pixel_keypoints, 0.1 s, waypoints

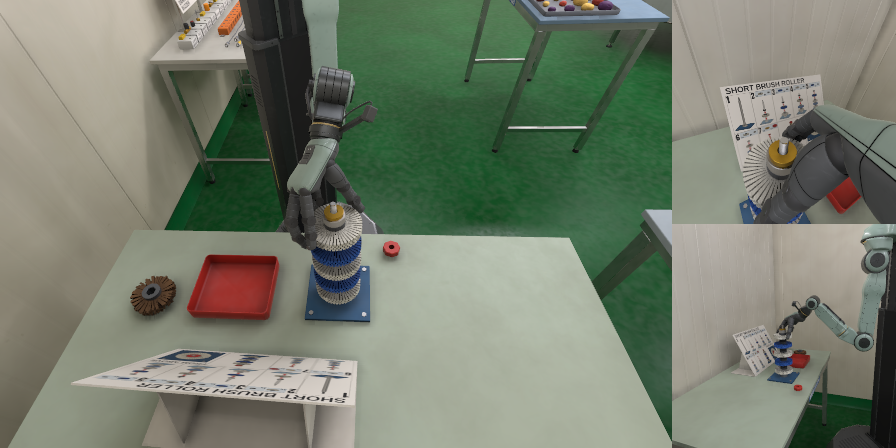R -5 -2 680, 36 84 39, -76 51 -40, 115, tips 19 -13 148, 30 123 150, 8 126 150, -13 48 79. Base. Camera 783, -4 -66 -75

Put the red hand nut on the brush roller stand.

R471411494520468495469520495t500501500i500502499m500501500r500500500 B500500500
